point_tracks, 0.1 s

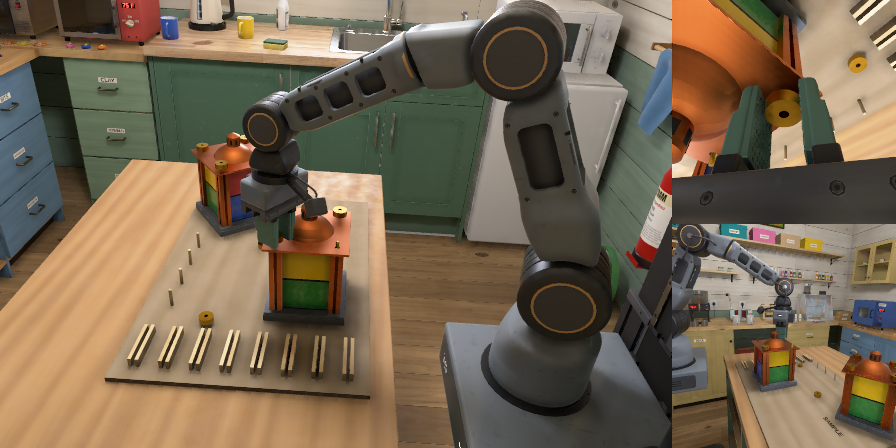R -97 15 878, -5 85 52, -63 38 -68, 23. Base. Camera 649, 5 -85 -52
0: (273.9, 164.0, 0.816)
1: (283.8, 227.3, 0.892)
2: (264.7, 237.8, 0.863)
base: (0.000, 0.000, 0.000)

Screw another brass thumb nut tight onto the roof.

0: (273.8, 164.1, 0.816)
1: (280.2, 231.1, 0.882)
2: (268.5, 233.8, 0.873)
